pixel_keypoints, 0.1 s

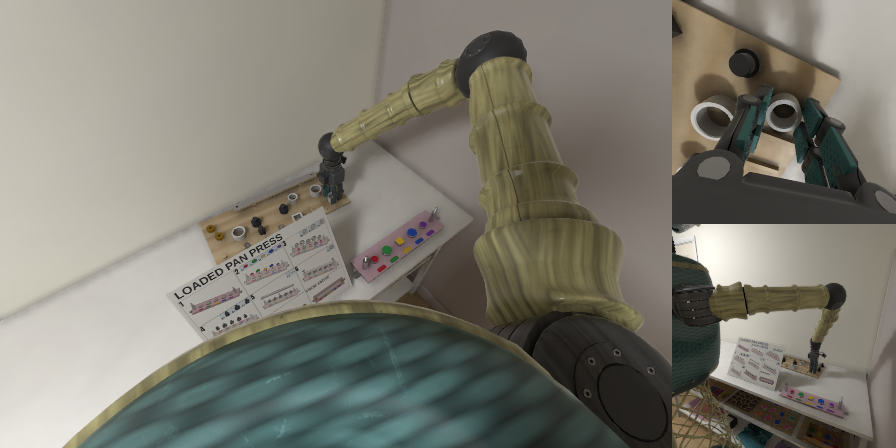R -13 -115 1080, 0 58 82, 64 63 -44, 36. Base. Head -20 54. Camera 851, 0 -58 -81

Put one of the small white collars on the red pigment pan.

R496420491493449490500459494 B500500500 E500500
